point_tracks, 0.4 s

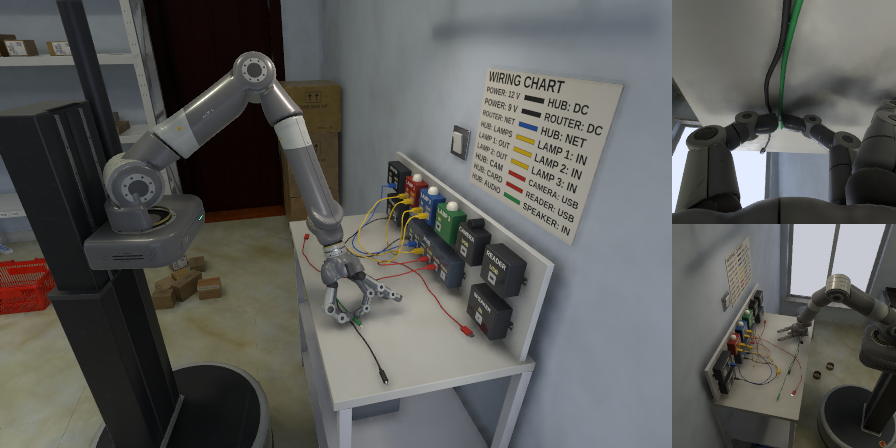R 53 248 981, 30 95 3, 86 -28 42, 4, tips 0 -19 156, 30 124 157, 0 8 160, -30 123 158. Camera 671, -1 -89 -45
0: (341.5, 273.4, 0.977)
1: (351.0, 318.1, 0.976)
2: (358.6, 314.6, 0.986)
3: (0.000, -0.019, 0.156)
4: (0.030, 0.124, 0.157)
5: (0.000, 0.008, 0.160)
6: (-0.030, 0.123, 0.158)

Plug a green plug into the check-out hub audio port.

0: (342.1, 272.6, 0.979)
1: (351.7, 317.3, 0.977)
2: (358.2, 314.4, 0.986)
3: (0.000, -0.009, 0.153)
4: (0.030, 0.120, 0.161)
5: (0.000, -0.008, 0.151)
6: (-0.030, 0.120, 0.161)
